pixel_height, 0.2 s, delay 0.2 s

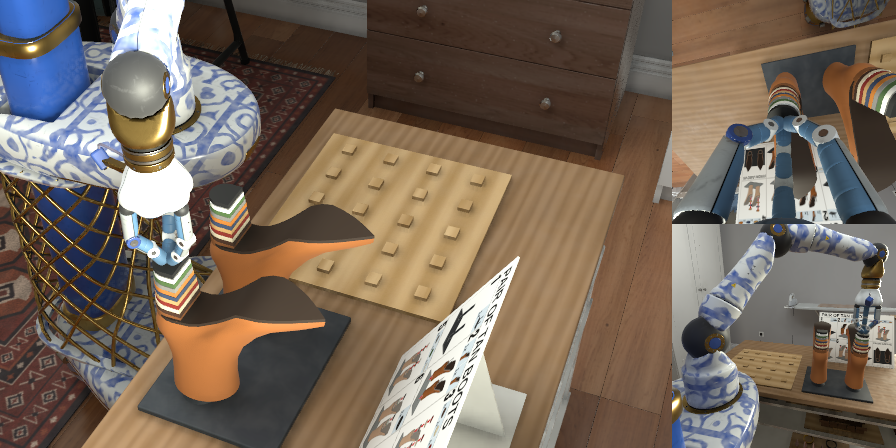R -231 822 879, 1 100 -2, 90 0 44, 0, tips 0 -7 147, 6 3 147, -6 3 147. Base. Camera 1100, -1 66 75, 100 2 0

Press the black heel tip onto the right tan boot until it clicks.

R167259264501500500514t500516490i478488485m522488485 B500500500
